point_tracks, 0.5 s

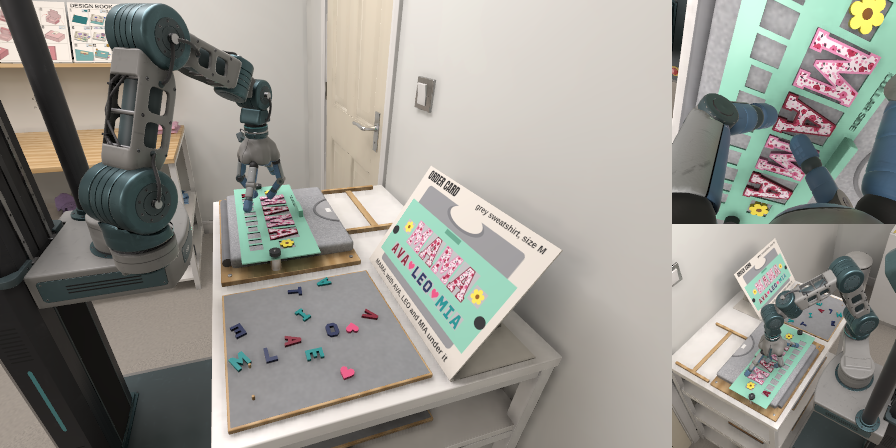R -205 -87 968, -2 87 50, 99 7 -8, 24, tips 0 -21 157, 124 0 138, 0 21 158, -124 0 138. Base. Camera 507, 2 -87 -49
0: (257.3, 149.9, 0.909)
1: (253.5, 191.3, 0.970)
2: (268.9, 192.3, 0.967)
3: (0.000, -0.021, 0.157)
4: (0.124, 0.000, 0.138)
5: (0.000, 0.021, 0.158)
6: (-0.124, 0.000, 0.138)
base: (0.000, 0.000, 0.000)

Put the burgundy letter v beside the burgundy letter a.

0: (286.4, 167.3, 0.800)
1: (280.1, 213.1, 0.860)
2: (297.7, 214.0, 0.858)
4: (0.124, 0.000, 0.139)
